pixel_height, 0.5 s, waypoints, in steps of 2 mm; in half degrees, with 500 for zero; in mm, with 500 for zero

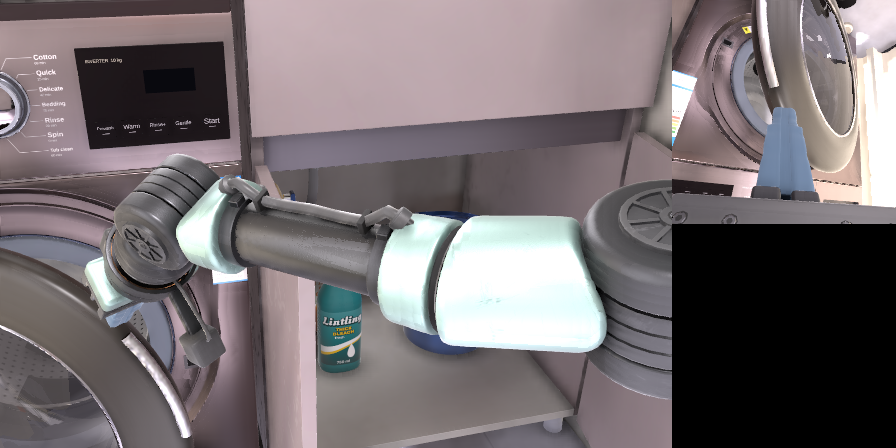R -208 369 557, -41 71 57, -77 6 -63, 0. Camera 973, 0 44 90, 100 0 0

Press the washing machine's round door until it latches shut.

R095383261493497499500
